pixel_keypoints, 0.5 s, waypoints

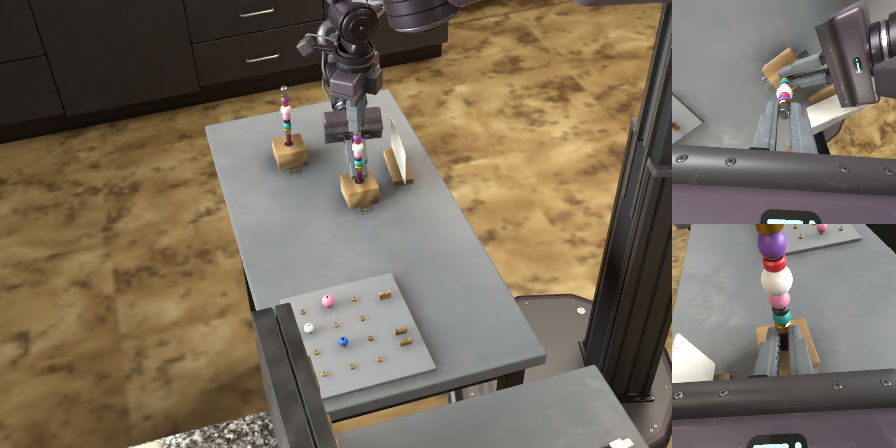R 43 -99 1609, 12 94 -31, -99 11 -4, 9. L 38 -181 1521, 5 74 67, 41 -63 66, 11. Base. Camera 1067, -5 -74 -67

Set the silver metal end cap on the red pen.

R514335500527419500516421500 L518262500524346495516352504 B500500500
